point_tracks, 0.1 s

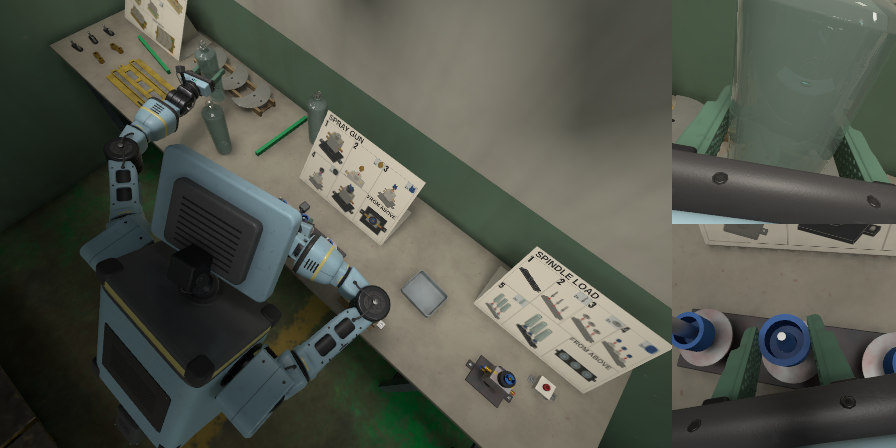R -109 -16 1187, 21 -24 95, 92 37 -11, 38. L -476 -603 1363, 45 -79 43, 89 43 -14, 73. Base. Camera 1190, 7 -43 -90
0: (291.1, 227.3, 1.073)
1: (294.8, 215.0, 1.190)
2: (310.7, 221.4, 1.184)
10: (192.7, 86.5, 1.312)
11: (222.0, 71.6, 1.357)
12: (201.8, 62.9, 1.370)
base: (0.000, 0.000, 0.000)

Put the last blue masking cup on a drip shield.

0: (291.4, 230.5, 1.091)
1: (296.3, 218.6, 1.208)
2: (309.3, 223.9, 1.203)
10: (192.6, 86.3, 1.311)
11: (220.8, 70.9, 1.356)
12: (202.8, 63.1, 1.367)
